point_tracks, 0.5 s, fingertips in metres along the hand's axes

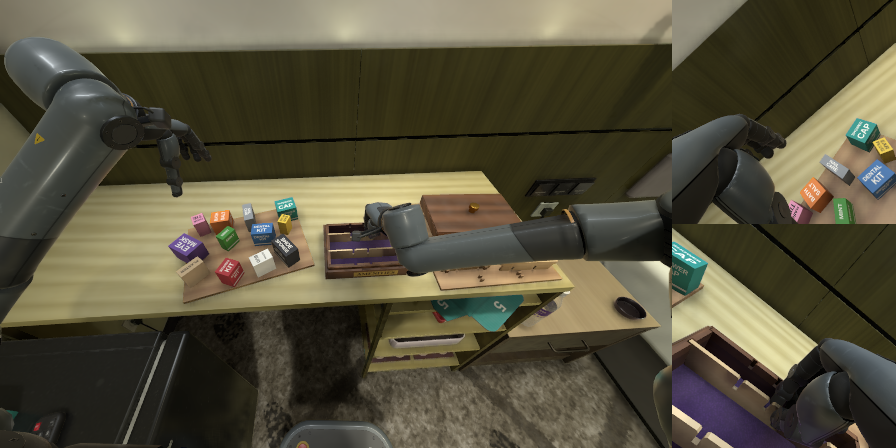R 96 22 685, -4 56 83, -9 -83 55, 0, tips 16 39 123, 24 54 125, 6 54 124, -14 43 56. L -296 -107 500, 0 69 73, -2 73 -69, 96, tips 17 13 122, 29 -106 123, 6 -107 125, -18 -107 121. Base. Camera 558, 0 -69 -73
0: (377.6, 204.2, 0.585)
1: (370.3, 234.1, 0.679)
2: (369.1, 228.0, 0.690)
3 thumb: (0.016, 0.039, 0.123)
4 index: (0.024, 0.054, 0.125)
5 middle: (0.006, 0.054, 0.124)
6 ring: (-0.014, 0.043, 0.056)
10: (157.8, 110.0, 0.413)
11: (175.6, 188.5, 0.461)
12: (200.0, 154.9, 0.540)
13 thumb: (0.017, 0.013, 0.122)
14 index: (0.029, -0.106, 0.123)
15 middle: (0.006, -0.107, 0.125)
16 ring: (-0.018, -0.107, 0.121)
base: (0.000, 0.000, 0.000)

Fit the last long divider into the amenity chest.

0: (378.9, 197.7, 0.570)
1: (371.6, 230.9, 0.661)
2: (369.8, 221.8, 0.678)
3 thumb: (0.016, 0.033, 0.123)
4 index: (0.025, 0.061, 0.125)
5 middle: (0.006, 0.060, 0.124)
6 ring: (-0.014, 0.042, 0.058)
10: (157.9, 110.0, 0.413)
11: (175.7, 188.6, 0.460)
12: (200.1, 154.9, 0.540)
